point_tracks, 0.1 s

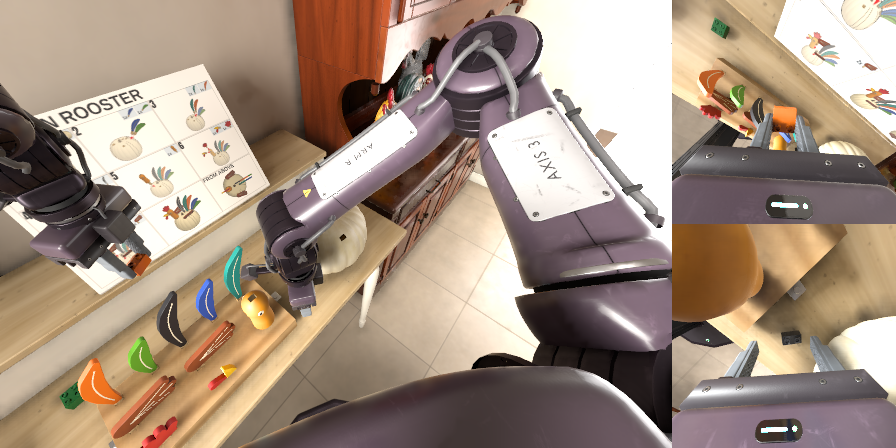R -73 160 598, -2 57 82, -22 -81 55, 74. L -333 62 432, 0 65 76, 14 -76 64, 30. Base. Camera 607, 0 -65 -76
0: (297.6, 271.2, 0.499)
1: (306.0, 313.7, 0.572)
2: (299.9, 274.2, 0.624)
10: (78.0, 210.8, 0.341)
11: (142.1, 248.0, 0.448)
12: (122.7, 273.9, 0.416)
base: (0.000, 0.000, 0.000)

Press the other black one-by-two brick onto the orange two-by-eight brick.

0: (297.5, 272.3, 0.502)
1: (305.9, 314.5, 0.575)
2: (299.8, 275.1, 0.627)
10: (77.9, 210.9, 0.341)
11: (136.6, 255.4, 0.439)
12: (128.9, 265.7, 0.426)
